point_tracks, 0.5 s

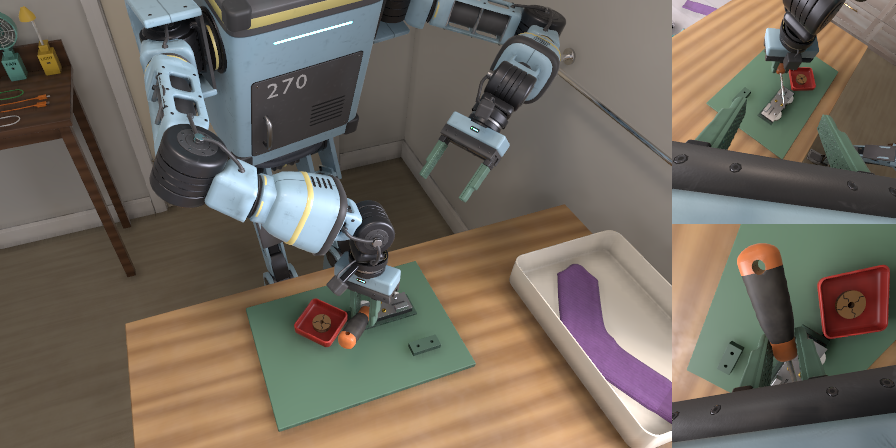R 54 174 1007, -2 81 59, -88 -29 37, 25. L 202 -76 975, -54 83 10, -70 -51 49, 80. Base. Camera 942, -1 -70 -72
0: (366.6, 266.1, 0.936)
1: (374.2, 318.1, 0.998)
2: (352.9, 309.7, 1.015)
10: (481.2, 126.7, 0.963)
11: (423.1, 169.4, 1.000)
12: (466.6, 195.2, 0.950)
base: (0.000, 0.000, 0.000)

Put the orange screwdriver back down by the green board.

0: (384.0, 316.7, 0.889)
1: (382.1, 358.9, 0.967)
2: (376.6, 350.4, 0.980)
10: (481.1, 126.6, 0.963)
11: (423.0, 169.4, 1.000)
12: (466.5, 195.1, 0.950)
